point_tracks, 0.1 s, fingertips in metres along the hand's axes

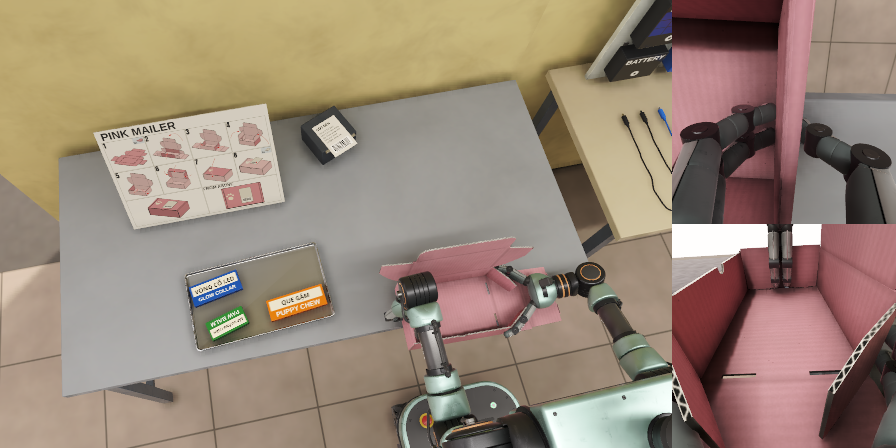R 410 195 1383, -97 23 12, -17 -91 37, 126, tips 0 -89 136, 12 85 139, -12 84 140. L 176 237 1370, 0 41 91, -99 16 -7, 9, tips 0 13 142, 12 -13 144, -12 -13 144. Base. Camera 2185, 1 -38 -93
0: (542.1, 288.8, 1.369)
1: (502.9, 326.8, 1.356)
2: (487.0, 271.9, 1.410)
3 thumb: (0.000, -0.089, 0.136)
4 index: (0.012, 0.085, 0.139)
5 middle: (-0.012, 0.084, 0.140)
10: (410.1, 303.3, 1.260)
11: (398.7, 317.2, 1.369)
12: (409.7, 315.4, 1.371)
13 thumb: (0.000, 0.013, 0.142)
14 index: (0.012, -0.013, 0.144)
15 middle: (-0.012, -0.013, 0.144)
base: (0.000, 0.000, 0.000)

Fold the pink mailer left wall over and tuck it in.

0: (541.3, 288.8, 1.369)
1: (502.3, 326.9, 1.356)
2: (486.2, 272.1, 1.411)
3 thumb: (0.000, -0.092, 0.133)
4 index: (0.012, 0.089, 0.136)
5 middle: (-0.012, 0.087, 0.137)
10: (410.9, 302.8, 1.260)
11: (400.3, 316.5, 1.368)
12: (408.0, 315.2, 1.370)
13 thumb: (0.000, -0.005, 0.134)
14 index: (0.012, 0.002, 0.138)
15 middle: (-0.012, 0.002, 0.138)
